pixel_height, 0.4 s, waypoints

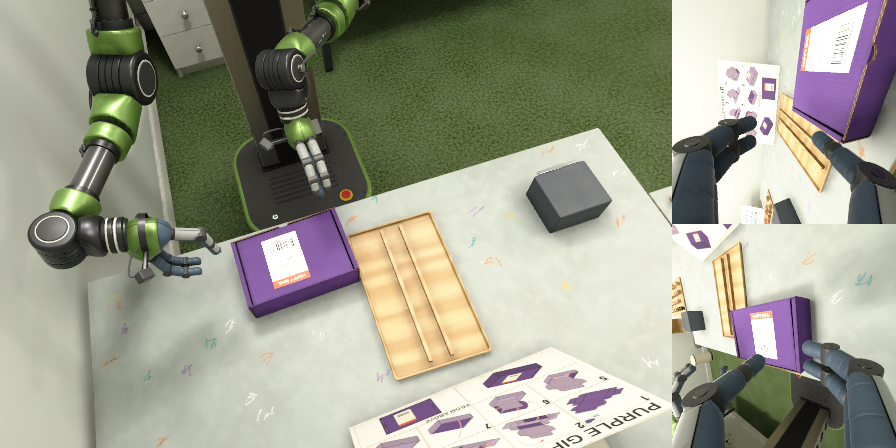R -310 801 368, 60 80 3, -77 58 -27, 40, tips 0 -29 146, 12 28 147, -12 28 147. L -95 809 516, 30 42 -86, -14 91 39, 60, tips 0 40 146, 12 -37 147, -12 -38 147. Base. Camera 974, -7 88 47, 100 8 0

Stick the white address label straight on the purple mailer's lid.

R202257173500500500499t500500500i500500500m500501500 L329183170501499500501t500500500i500500500m500500500 B500500500
